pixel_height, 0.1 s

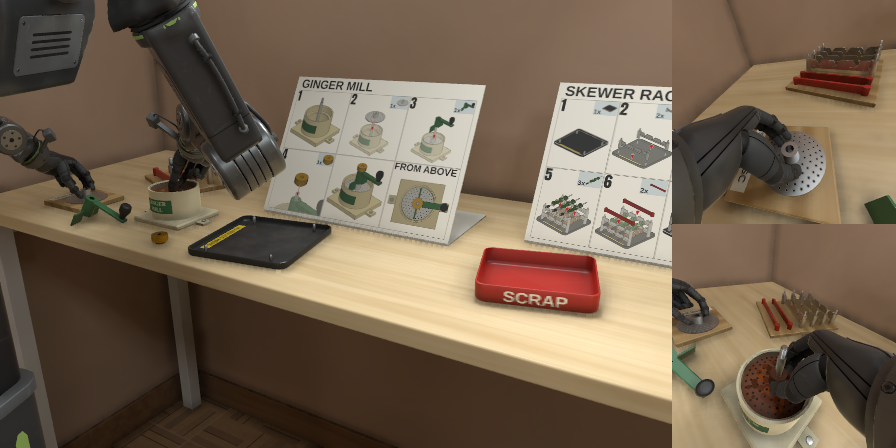R -337 341 1250, -50 87 7, 13 0 99, 15, tips 13 25 104, 20 54 105, 6 53 105, -8 34 55, -18 33 49. L -578 386 1373, 50 87 -3, -6 0 -100, 34, tips 12 -16 104, 20 -62 105, 5 -62 105, -9 -34 56, -18 -33 50. Base. Camera 417, -1 33 94, 100 3 0

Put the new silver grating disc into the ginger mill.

R172164114500500500485t501512496i499493498m499494498r500500499l501500499 L083190030500500500501t500501500m500500500l500500500 B500500500
